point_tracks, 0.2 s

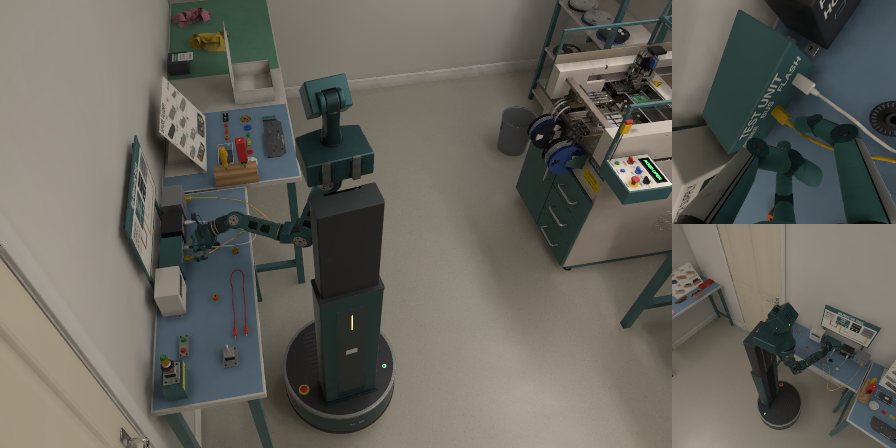R -559 115 2142, -55 63 55, 81 23 54, 33, tips 0 30 107, 19 11 152, -19 11 152. Base. Camera 2606, -1 -66 -75
0: (205.0, 233.4, 2.076)
1: (185.8, 251.1, 2.128)
2: (198.6, 253.8, 2.156)
3: (0.000, 0.030, 0.107)
4: (0.019, 0.011, 0.152)
5: (-0.019, 0.011, 0.152)
base: (0.000, 0.000, 0.000)

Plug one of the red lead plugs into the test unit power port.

0: (211.2, 236.4, 2.043)
1: (193.7, 257.6, 2.091)
2: (206.4, 257.8, 2.124)
3: (0.000, 0.030, 0.106)
4: (0.018, 0.011, 0.152)
base: (0.000, 0.000, 0.001)
